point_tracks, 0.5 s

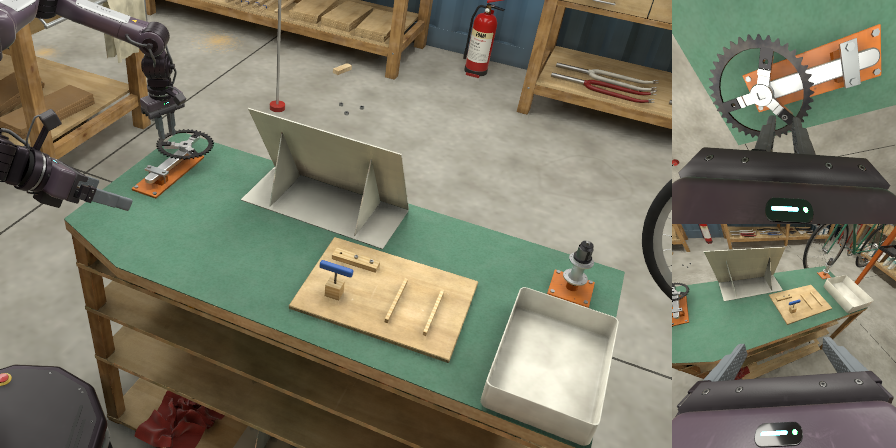R -395 -53 1223, 62 23 75, 68 31 -66, 110. L -481 -260 2019, -3 77 64, -75 41 -53, 23. Base. Camera 1992, 7 -79 -61
0: (40.9, 172.3, 1.132)
1: (88.5, 181.7, 1.265)
2: (124.2, 203.1, 1.180)
10: (160.4, 94.2, 1.942)
11: (159.1, 134.0, 2.008)
12: (172.2, 128.9, 2.030)
base: (0.000, 0.000, 0.000)

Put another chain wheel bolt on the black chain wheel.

0: (40.1, 172.4, 1.132)
1: (87.9, 181.7, 1.265)
2: (123.5, 203.2, 1.179)
10: (148.0, 92.9, 1.910)
11: (161.1, 130.3, 1.991)
12: (166.7, 119.6, 2.015)
